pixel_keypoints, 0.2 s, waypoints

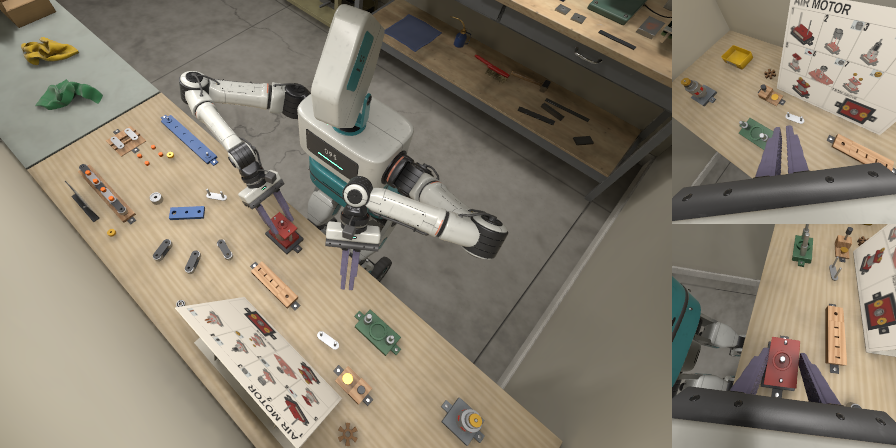R -173 -1 1193, 35 73 59, -69 62 -37, 55. L 30 156 974, -8 89 44, -99 -10 2, 9. Base. Camera 1151, 3 -48 -88

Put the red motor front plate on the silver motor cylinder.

R428454496453487495438506498 L515528500503587500517588500 B500500500
